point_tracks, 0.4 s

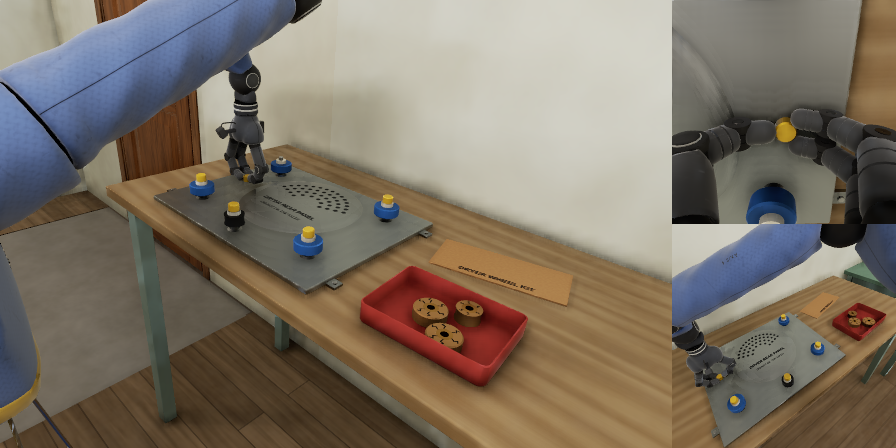R -235 -118 1243, -6 89 45, -66 -37 65, 12, tips 0 -19 157, 15 16 159, -15 16 159. Base. Camera 466, 6 -89 -45
0: (245.8, 135.0, 1.189)
1: (250.5, 180.7, 1.233)
2: (243.9, 176.9, 1.254)
3: (0.000, -0.019, 0.157)
4: (0.015, 0.016, 0.159)
5: (-0.015, 0.016, 0.159)
base: (0.000, 0.000, 0.000)

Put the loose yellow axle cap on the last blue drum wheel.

0: (245.7, 128.0, 1.180)
1: (249.2, 173.5, 1.228)
2: (245.1, 171.2, 1.241)
3: (0.000, -0.012, 0.155)
4: (0.015, 0.010, 0.157)
5: (-0.015, 0.010, 0.157)
